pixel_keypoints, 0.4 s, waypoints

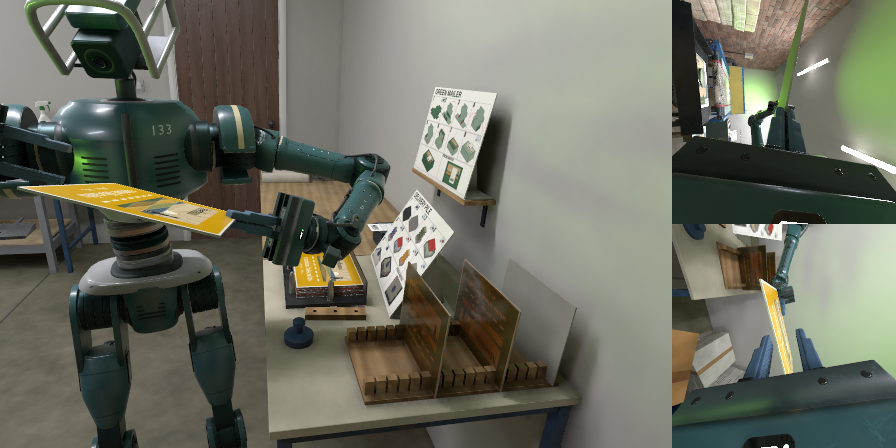R -377 -83 565, 91 23 33, 27 -96 -6, 33. L -150 -7 623, -76 -16 -63, 27 -96 -7, 2. Base. Camera 651, 4 -94 -34

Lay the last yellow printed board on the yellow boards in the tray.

R127367500 L464510500400483500398501500 B499494516
